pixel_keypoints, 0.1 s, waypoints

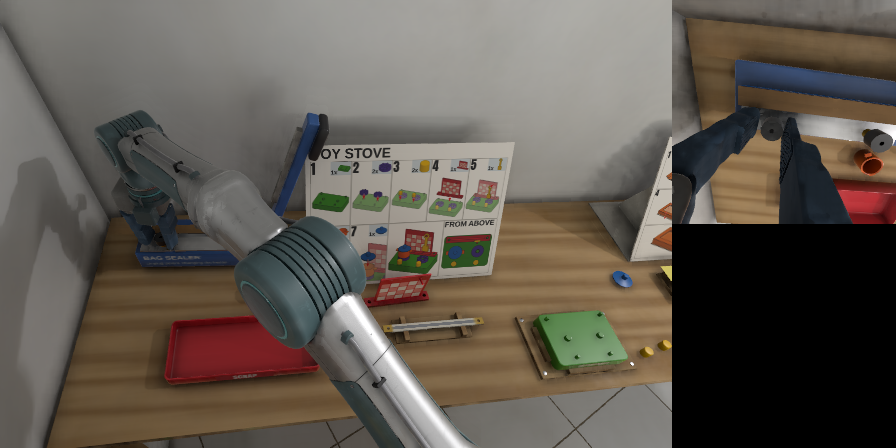R -333 31 796, -10 63 77, 99 12 2, 31. Base. Camera 752, 9 -62 -78

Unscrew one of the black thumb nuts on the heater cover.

R315467490323515504338539478 B500501500
